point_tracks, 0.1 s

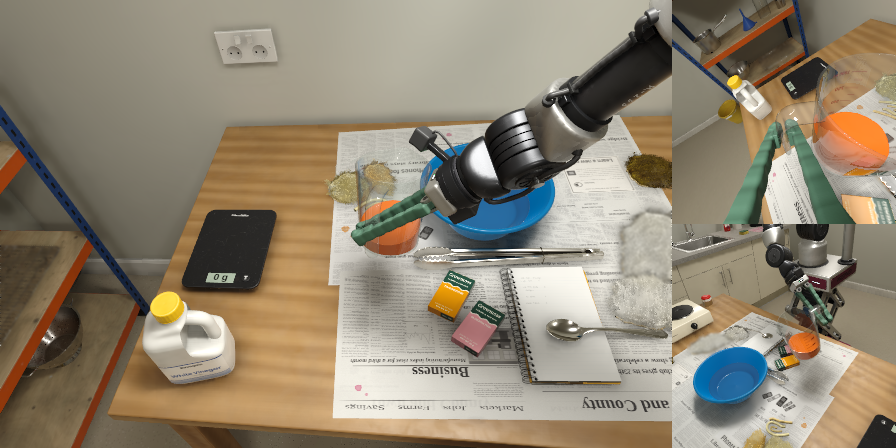R 44 12 728, -67 38 63, 37 -56 74, 4. Camera 807, -11 -66 -74
0: (427.5, 198.0, 0.652)
1: (361.5, 235.4, 0.719)
2: (366.7, 226.4, 0.737)

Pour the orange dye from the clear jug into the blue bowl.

0: (442.1, 186.9, 0.657)
1: (374.7, 220.1, 0.728)
2: (380.2, 214.1, 0.743)
